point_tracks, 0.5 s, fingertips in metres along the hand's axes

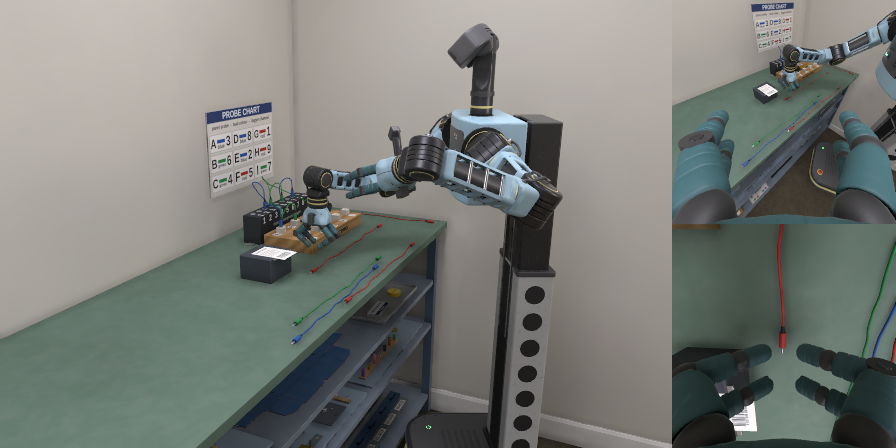R -60 75 1902, -3 95 30, 92 15 -37, 21, tips 19 -18 109, 19 19 109, -19 19 109, -19 -18 109. L 91 -85 1326, -31 15 94, 94 -9 32, 112, tips 19 66 131, 19 -66 131, -19 -66 131, -19 66 131. Base. Camera 685, 0 -96 -28
0: (316.3, 209.8, 1.866)
1: (309.4, 246.6, 1.910)
2: (321.4, 248.8, 1.894)
3 thumb: (0.019, -0.018, 0.109)
4 index: (0.019, 0.019, 0.109)
5 middle: (-0.019, 0.019, 0.109)
6 ring: (-0.019, -0.018, 0.109)
10: (401.0, 170.2, 1.214)
11: (406.1, 180.7, 1.348)
12: (349.0, 185.1, 1.305)
13 thumb: (0.019, 0.066, 0.131)
14 index: (0.019, -0.066, 0.131)
15 middle: (-0.019, -0.066, 0.131)
16 ring: (-0.019, 0.066, 0.131)
base: (0.000, 0.000, 0.000)

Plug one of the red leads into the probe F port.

0: (317.0, 215.2, 1.865)
1: (311.2, 252.3, 1.907)
2: (323.3, 254.2, 1.890)
6 ring: (-0.019, -0.019, 0.109)
10: (401.0, 170.1, 1.214)
11: (406.1, 180.6, 1.348)
12: (349.0, 185.0, 1.306)
